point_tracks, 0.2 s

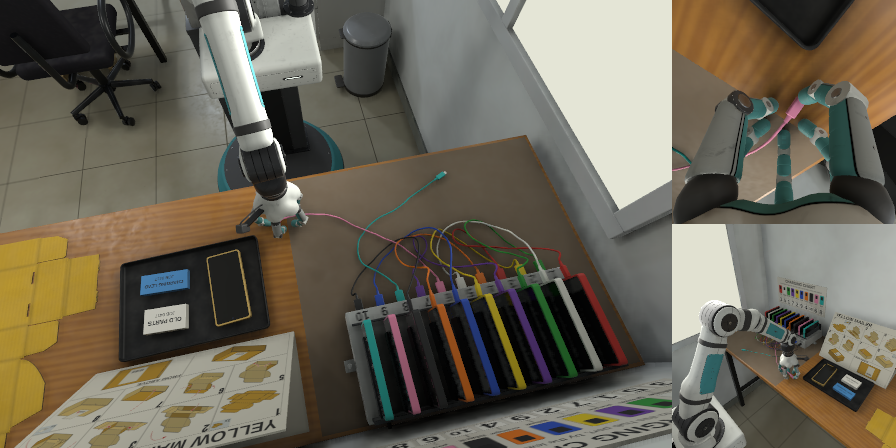R -127 -13 836, 1 39 92, 8 -92 39, 36, tips 0 -25 146, 38 -12 146, 16 22 146, -16 21 147, -25 -8 147. Base. Camera 1599, -2 -39 -92
0: (274.7, 194.6, 0.725)
1: (281.6, 228.2, 0.825)
2: (284.7, 207.3, 0.847)
3: (0.000, -0.025, 0.146)
4: (0.038, -0.012, 0.146)
5: (0.016, 0.022, 0.146)
6: (-0.016, 0.021, 0.147)
7: (-0.025, -0.008, 0.147)
base: (0.000, 0.000, 0.000)

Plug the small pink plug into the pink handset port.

0: (274.9, 195.1, 0.728)
1: (282.1, 226.8, 0.829)
2: (284.6, 209.1, 0.848)
3: (0.000, -0.020, 0.146)
4: (0.039, -0.013, 0.147)
5: (0.013, 0.018, 0.146)
6: (-0.013, 0.017, 0.147)
7: (-0.020, -0.007, 0.147)
